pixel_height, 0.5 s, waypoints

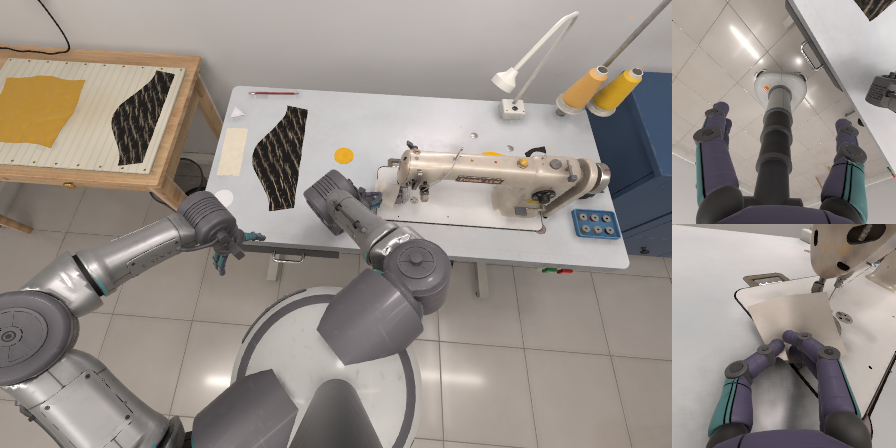R 121 813 421, 70 35 62, 71 -28 -65, 1, tips 0 -6 96, 8 4 96, -8 9 98. L -185 580 173, 0 100 0, 76 0 65, 83, tips 0 50 96, 8 -49 97, -8 -49 97. Camera 827, 0 93 37, 100 0 0

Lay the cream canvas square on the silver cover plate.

R376193025506503505518t500490500i500511500m500506498 L240252247
